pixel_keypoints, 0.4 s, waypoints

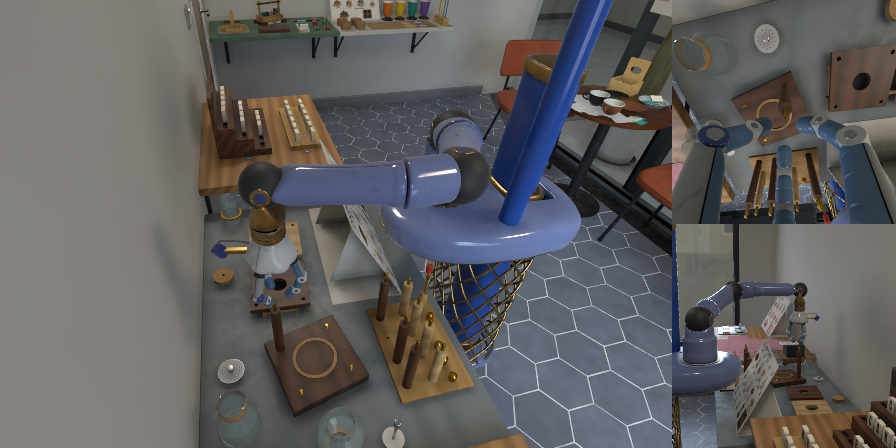R -118 133 754, -2 77 64, 45 -57 69, 32, tips 0 -24 146, 21 12 146, -20 12 146. Base. Camera 815, 2 -77 -64

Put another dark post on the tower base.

R433532500431614498447584503t500500500i501500501m499501500
